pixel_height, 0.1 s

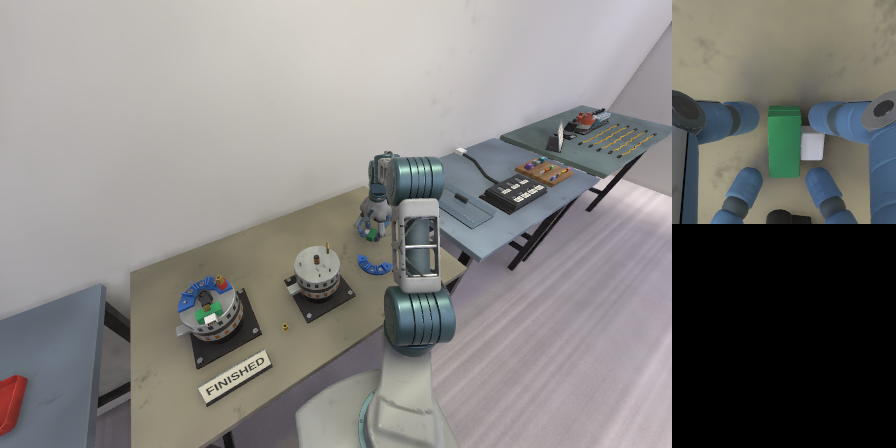R 140 661 673, 0 100 0, -32 0 95, 56, tips 0 -37 157, 37 0 158, 0 37 158, -37 0 158. Base. Camera 692, 0 68 73, 100 0 0

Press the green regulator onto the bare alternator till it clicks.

R371231024500500500501t500501500i500500500m500500500r500500500 B500500500
